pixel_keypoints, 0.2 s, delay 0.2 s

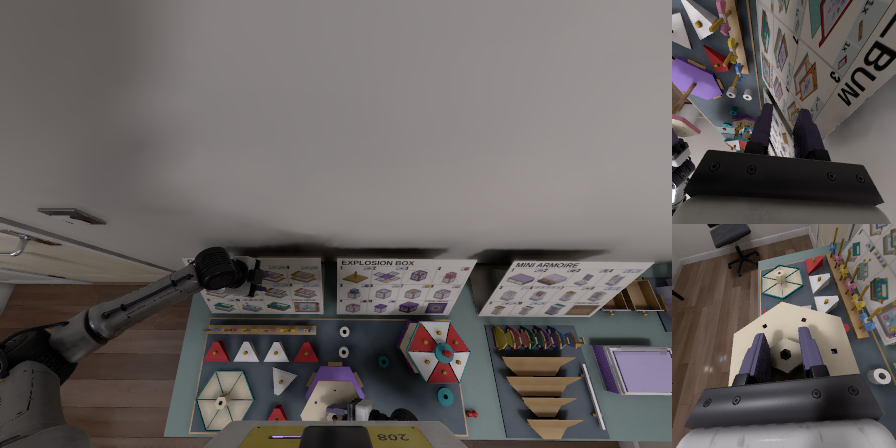R -6 495 625, -88 16 44, 1 -93 36, 36. L -216 164 703, 30 37 88, 9 -93 36, 28. Base. Head 0 69. Camera 994, 0 -36 -93

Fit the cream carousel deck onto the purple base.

R541802513497795523497781502 L396571500 B500500500
